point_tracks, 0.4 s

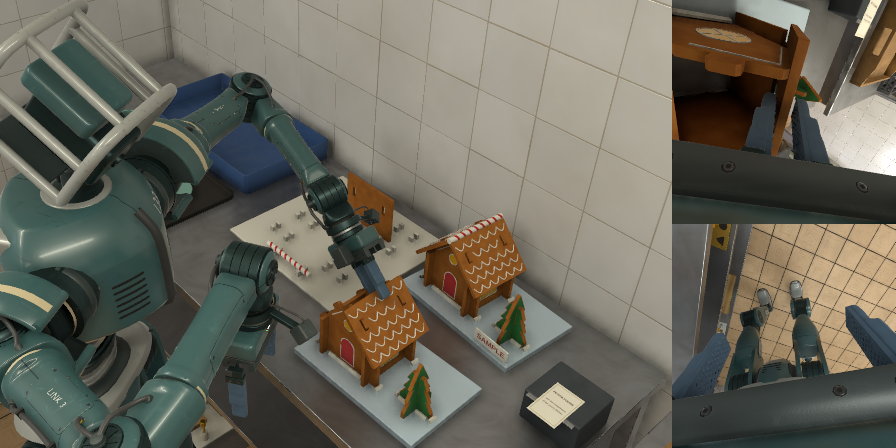R -118 220 1172, -2 79 61, -26 59 -77, 110. L 81 130 1525, 47 88 2, 50 -24 -83, 17. Base. Camera 2061, 2 -79 -61
0: (250.0, 315.6, 1.099)
1: (267.9, 344.1, 1.222)
2: (237.7, 410.0, 1.123)
10: (348.6, 235.6, 1.522)
11: (383.8, 290.4, 1.509)
12: (373.1, 293.8, 1.540)
base: (0.000, 0.000, 0.000)

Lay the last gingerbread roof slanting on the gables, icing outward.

0: (249.9, 315.6, 1.099)
1: (267.9, 344.1, 1.222)
2: (237.6, 409.9, 1.122)
10: (338.7, 212.3, 1.525)
11: (372.8, 267.4, 1.512)
12: (362.6, 270.9, 1.544)
